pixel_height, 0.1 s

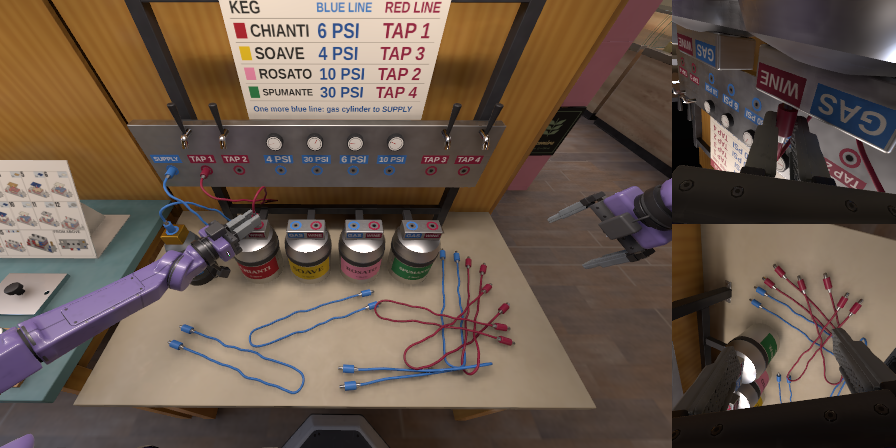R 481 404 322, -14 94 31, 40 34 -85, 94. L -220 494 463, 65 0 76, -76 1 65, 17. Base. Head 1 48. Camera 738, 0 74 67, 100 0 0

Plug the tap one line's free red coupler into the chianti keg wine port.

L252219240500500500483 B500500500
